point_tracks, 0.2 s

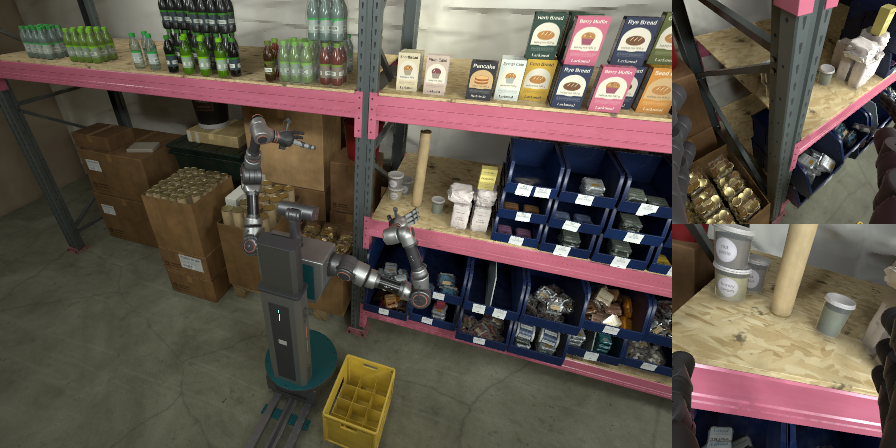R 344 -44 1925, 36 -43 83, 89 -10 -44, 126, tips 0 -75 145, 23 74 147, 0 74 147, -23 74 147. L -146 -399 1827, 84 4 55, 46 49 -74, 126, tips 0 76 145, 23 -74 147, 0 -74 147, -23 -74 147. Base. Camera 2171, 0 -83 -55
0: (396.5, 224.5, 1.826)
1: (388.3, 215.8, 1.957)
2: (415.9, 212.8, 1.892)
3: (0.000, -0.075, 0.145)
4: (0.023, 0.074, 0.147)
5: (0.000, 0.074, 0.147)
6: (-0.023, 0.074, 0.147)
10: (282.8, 137.2, 1.762)
11: (311.4, 146.4, 1.773)
12: (299.4, 136.6, 1.881)
13: (0.000, 0.076, 0.145)
14: (0.023, -0.074, 0.147)
15: (0.000, -0.074, 0.147)
16: (-0.023, -0.074, 0.147)
base: (0.000, 0.000, 0.000)

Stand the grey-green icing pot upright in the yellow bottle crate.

0: (396.5, 224.7, 1.824)
1: (388.3, 216.0, 1.955)
2: (415.9, 213.0, 1.890)
10: (282.5, 137.4, 1.759)
11: (311.2, 146.5, 1.770)
12: (299.2, 136.7, 1.878)
base: (0.029, 0.000, 0.000)
